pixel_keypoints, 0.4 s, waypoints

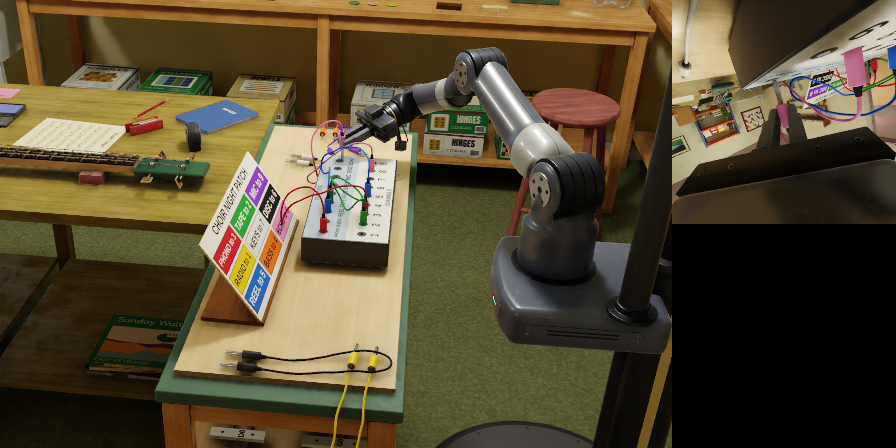R 22 -200 2111, -81 49 -33, 55 43 -72, 14. Base. Camera 998, 2 -87 -49

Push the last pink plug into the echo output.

R547346501505377499510381504 B500500500
